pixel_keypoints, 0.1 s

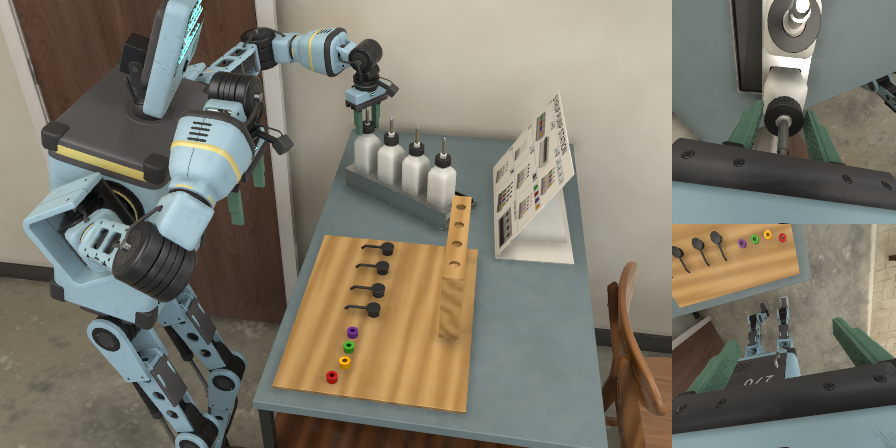R -158 -46 1304, 3 80 60, -23 59 -78, 110. L 86 -269 1986, 5 80 60, -77 41 -49, 48. Base. Camera 1172, -4 -80 -60

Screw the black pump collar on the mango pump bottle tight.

R405375500 L529293500523358502537348497 B500500500
